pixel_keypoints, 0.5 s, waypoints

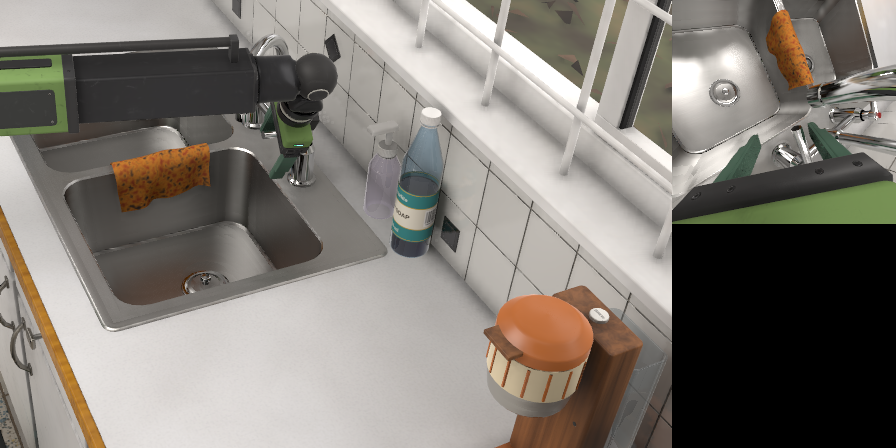R -113 -132 1818, -31 39 87, -20 -92 34, 80. Camera 1283, 9 -79 -61

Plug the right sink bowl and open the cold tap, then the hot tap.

R457347494444432494434358495
